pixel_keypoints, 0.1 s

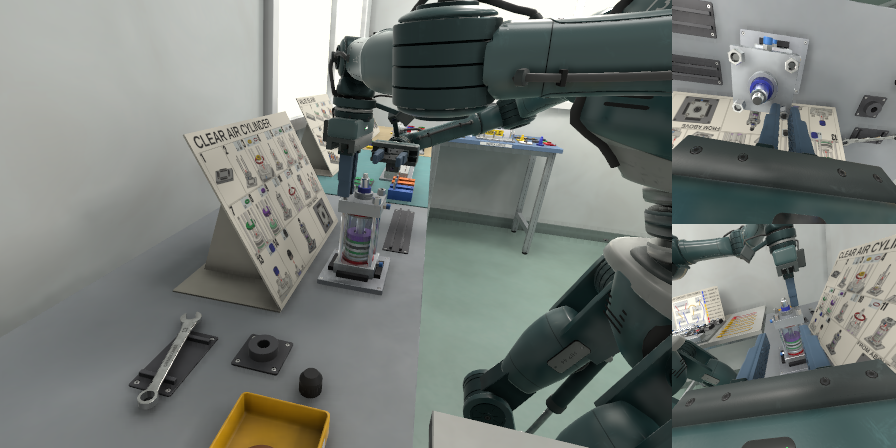R 114 -142 864, -32 33 -89, -95 -18 27, 40. L 17 -62 677, -9 93 36, -33 32 -89, 12. Base. Camera 1143, 7 -93 -37

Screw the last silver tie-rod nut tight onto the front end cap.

R559390500 L516341501505448512513445490 B500500500
